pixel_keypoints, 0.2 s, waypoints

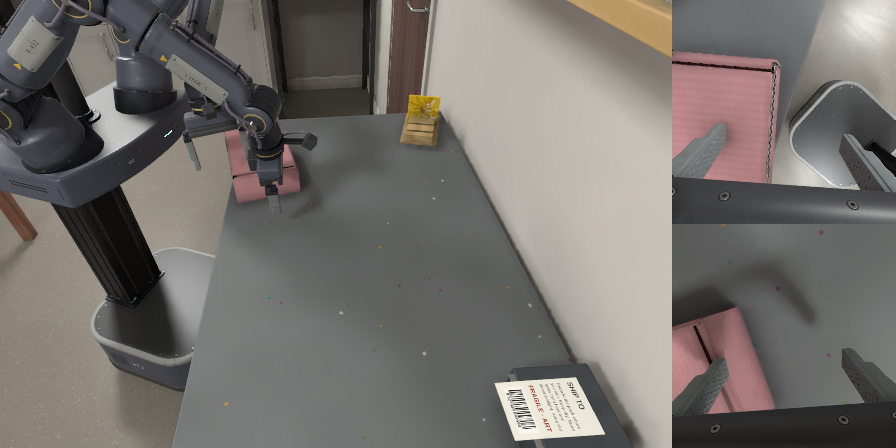R -135 -81 944, 2 57 82, 8 82 -57, 110. L -275 -157 1009, 12 82 56, -96 24 -16, 110. Base. Camera 629, -3 -75 -66

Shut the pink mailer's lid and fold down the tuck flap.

R432397518440427514439488506 L366335509356415509405398507
